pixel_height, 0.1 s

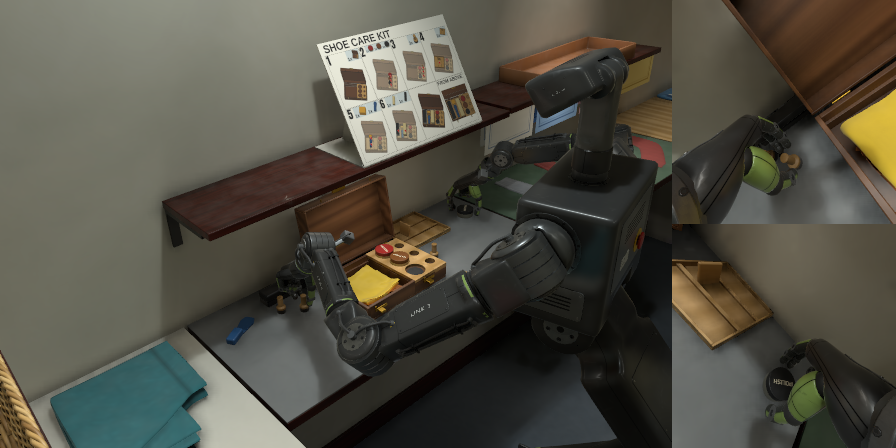R 342 893 1673, -1 100 0, -82 -1 57, 66, tips 15 6 124, 24 87 125, 6 88 126, -10 40 66, -22 40 59. L -138 874 1225, 1 100 0, 64 0 -76, 31, tips 15 -24 124, 23 -70 125, 6 -70 125, -10 -40 66, -22 -39 60. Base. Camera 913, -3 48 88, 100 6 0

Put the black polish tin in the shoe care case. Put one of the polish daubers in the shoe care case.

R464208020500500500489t500506500i500495500m500495500r500500500l500500499 L302297038500500500491t500495500i500504500m500504500l500500500
